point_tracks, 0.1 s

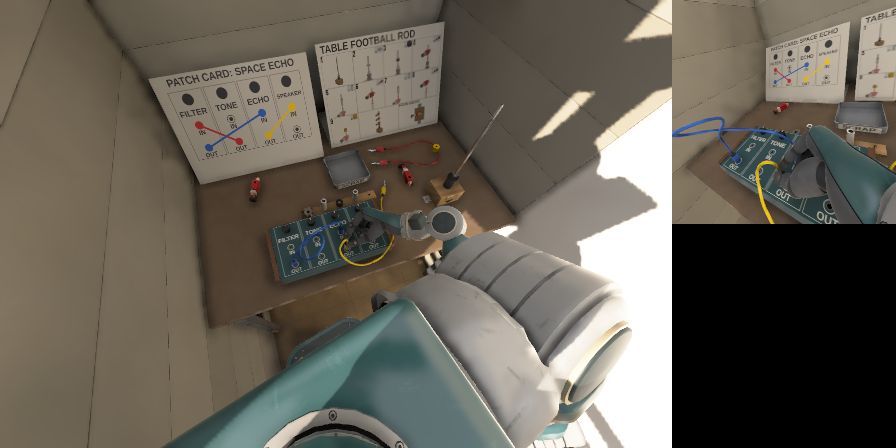R 33 42 601, -68 63 38, -50 -77 39, 0, tips 15 40 125, 16 56 126, 7 43 71, -10 40 63, -21 39 57. Head -30 63. Camera 1398, 0 -45 -89
0: (385.5, 208.2, 0.556)
1: (350.7, 243.3, 0.597)
2: (346.5, 236.7, 0.605)
3: (0.015, 0.040, 0.125)
4: (0.016, 0.056, 0.126)
5: (0.007, 0.043, 0.071)
6: (-0.010, 0.040, 0.063)
7: (-0.021, 0.039, 0.057)
head: (-0.522, 1.098)

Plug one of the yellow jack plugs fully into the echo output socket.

0: (385.4, 208.3, 0.556)
1: (350.7, 243.3, 0.598)
2: (346.4, 236.8, 0.605)
3: (0.017, 0.062, 0.116)
4: (0.020, 0.035, 0.117)
5: (0.007, 0.043, 0.066)
6: (-0.010, 0.040, 0.059)
7: (-0.021, 0.040, 0.053)
